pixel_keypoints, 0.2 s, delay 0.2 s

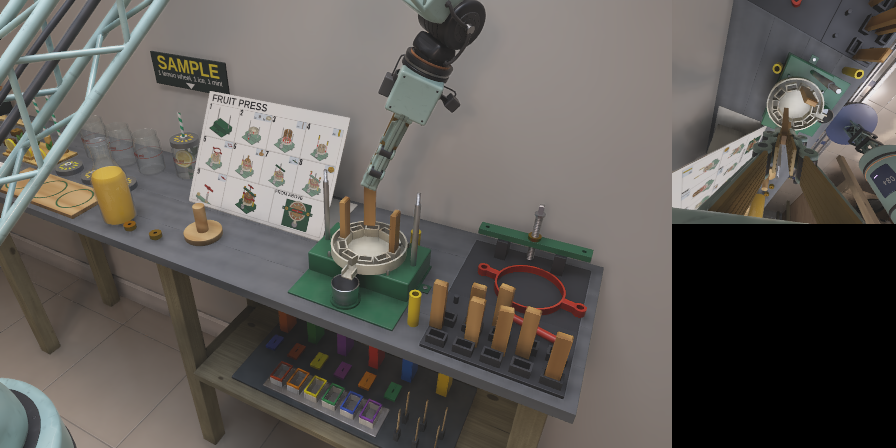R 76 -98 1066, -35 75 57, -20 53 -82, 11. Camera 737, -2 -83 -56

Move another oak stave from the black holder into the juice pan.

R563356531540422527538431532
